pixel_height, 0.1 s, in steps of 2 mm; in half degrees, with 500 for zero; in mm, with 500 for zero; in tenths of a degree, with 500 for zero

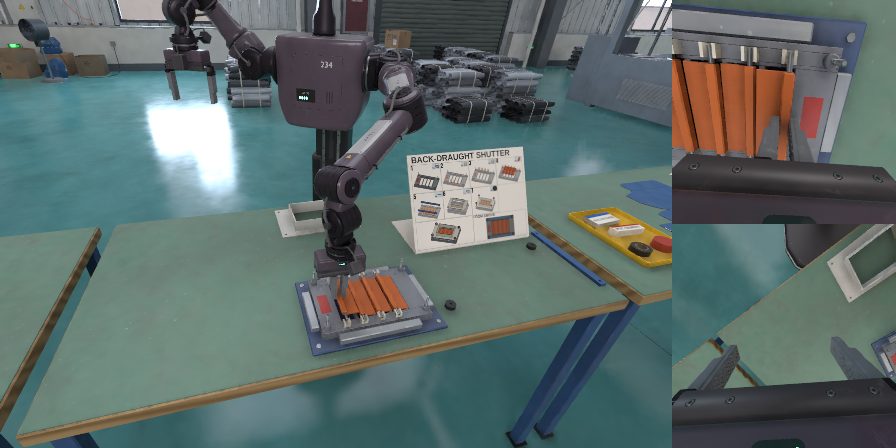R -392 237 1016, 0 100 0, 97 0 -26, 110. L 23 589 614, 0 100 0, -97 0 -26, 11. Base. Camera 1449, 2 54 84, 100 -3 0

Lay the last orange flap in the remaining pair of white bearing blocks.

R194096606 L337293428500500500489 B500500500
